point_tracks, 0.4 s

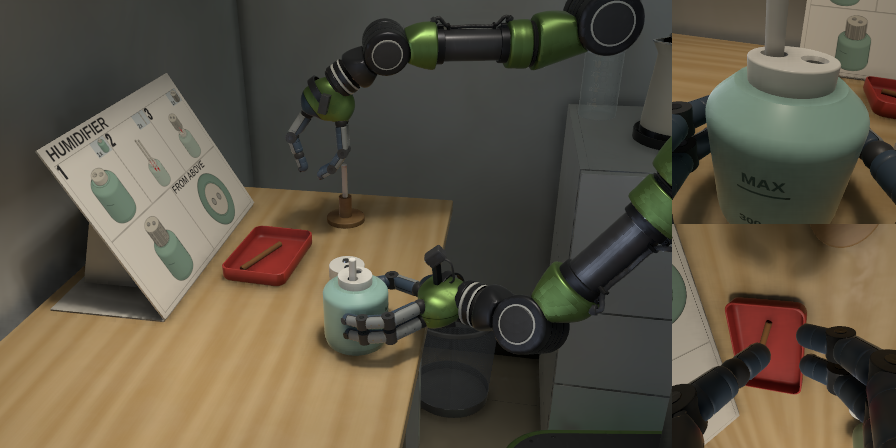R -38 -100 1211, -22 91 36, 96 27 -9, 18, tips 0 -18 145, 12 17 146, -12 17 146. L 29 113 971, -99 9 14, 9 -45 89, 82, tips 0 51 145, 12 -49 146, -12 -49 146. Base. Camera 589, -4 -89 -44
0: (328.0, 97.4, 1.168)
1: (302.4, 162.0, 1.213)
2: (323.3, 167.8, 1.210)
3: (0.000, -0.018, 0.145)
4: (0.012, 0.017, 0.146)
5: (-0.012, 0.017, 0.146)
10: (443.6, 298.7, 0.954)
11: (358.2, 285.4, 1.016)
12: (353.5, 326.2, 0.925)
13: (0.000, 0.051, 0.145)
14: (0.012, -0.049, 0.146)
15: (-0.012, -0.049, 0.146)
base: (0.000, 0.000, 0.000)

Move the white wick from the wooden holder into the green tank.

0: (360.1, 81.3, 1.244)
1: (335.3, 144.0, 1.282)
2: (352.8, 149.7, 1.265)
3: (0.000, -0.017, 0.145)
4: (0.012, 0.016, 0.146)
5: (-0.012, 0.017, 0.147)
10: (443.5, 298.4, 0.954)
11: (357.9, 287.9, 1.010)
12: (353.9, 322.7, 0.932)
13: (0.000, 0.023, 0.143)
14: (0.012, -0.027, 0.143)
15: (-0.012, -0.028, 0.143)
